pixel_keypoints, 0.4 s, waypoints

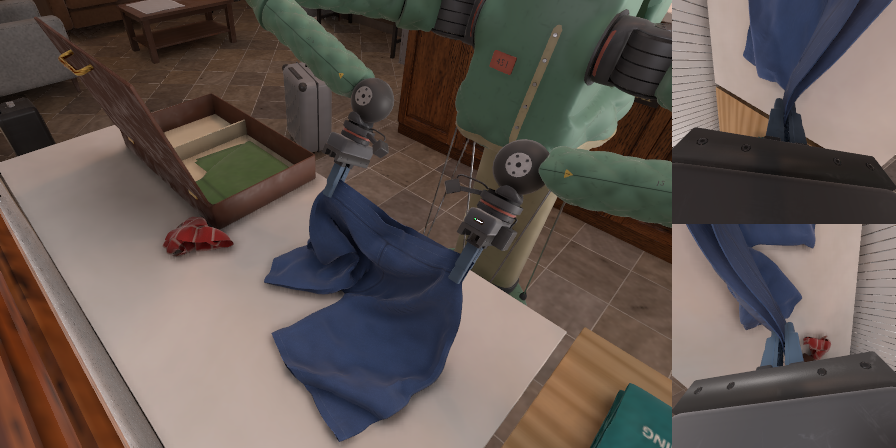R -11 -72 889, -41 87 28, -60 -3 -80, 5. L 214 89 713, -41 87 28, 60 3 80, 3. Base. Camera 736, 1 -74 -67

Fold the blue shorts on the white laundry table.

R503346426484429434475427426 L651460406615559410611559414 B500500501
